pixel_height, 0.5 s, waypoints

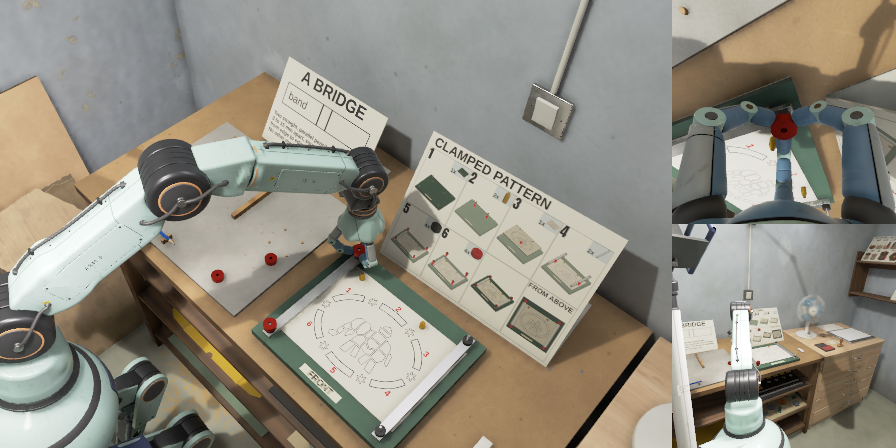R 58 1103 813, 0 100 0, 99 0 -10, 22, tips 0 -19 132, 17 8 132, -16 9 132. Base. Camera 1147, 1 78 63, 100 -1 0

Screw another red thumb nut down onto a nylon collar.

R358253044500637500485t500506497i491497495m507497495 B500500500
